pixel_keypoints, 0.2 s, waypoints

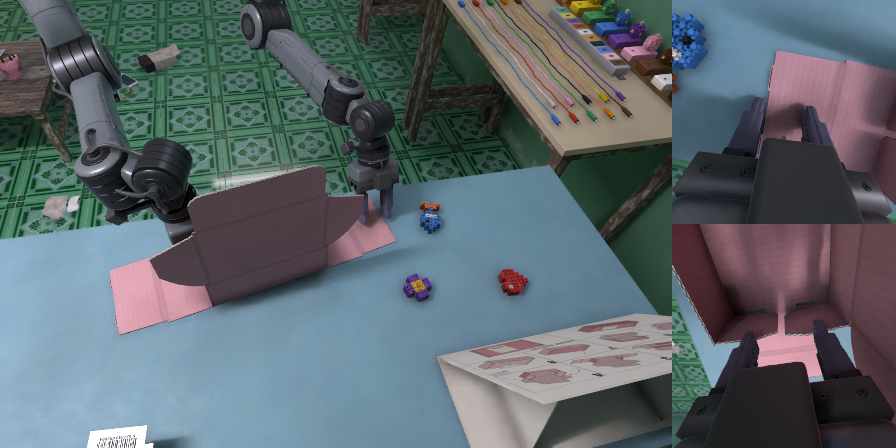R -257 50 777, -6 61 79, 43 73 -53, 65. L 84 -20 941, 7 87 48, -91 25 -34, 46. Base. Camera 748, 6 -61 -79

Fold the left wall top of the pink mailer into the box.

R343482522352515521364572520 L527397472516482474540471473 B500500500
